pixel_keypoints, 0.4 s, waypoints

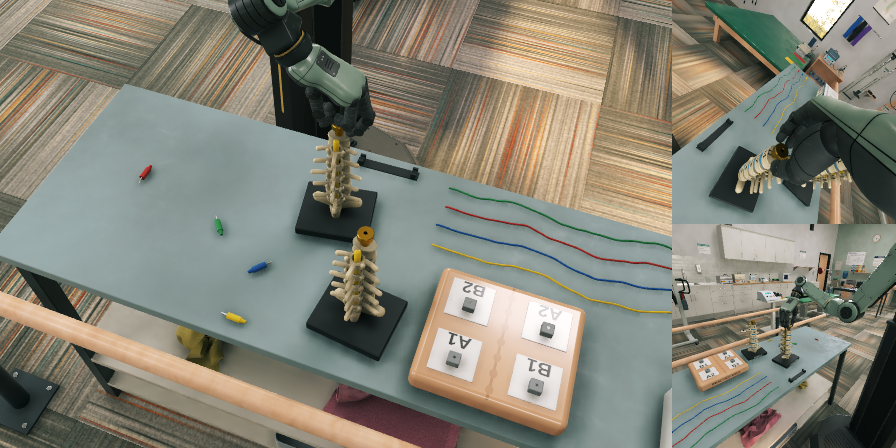R 5 -182 1166, 0 59 81, 96 22 -15, 31, tips 19 31 149, 30 81 150, 8 81 149, -13 48 79. Base. Camera 1097, 1 -59 -81

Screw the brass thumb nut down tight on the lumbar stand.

R502268500491343499512349501t500507500i500494500m500493500r500500500 B500500500
